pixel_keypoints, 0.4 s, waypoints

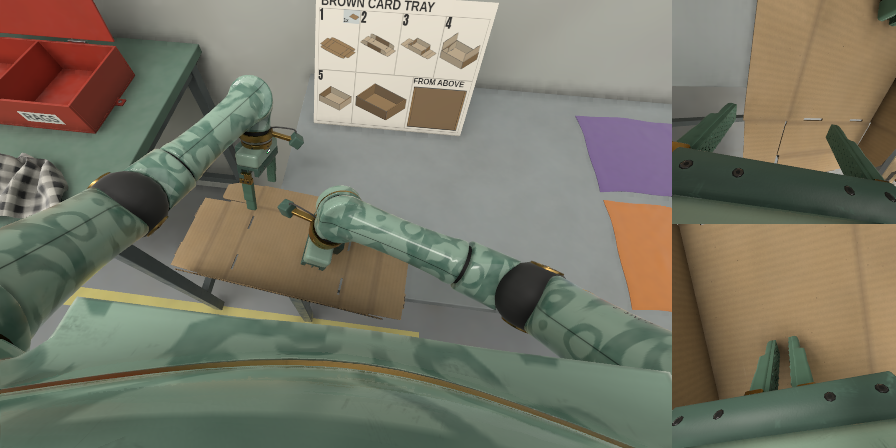R -61 65 644, -33 39 86, 19 -87 46, 13. L -176 -81 690, -8 74 67, -21 64 -74, 108. Base. Head 7 63. Camera 1400, 0 -45 -89

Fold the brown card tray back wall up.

R488517518471553517474538512 L422382511415474510436430509 B500500500
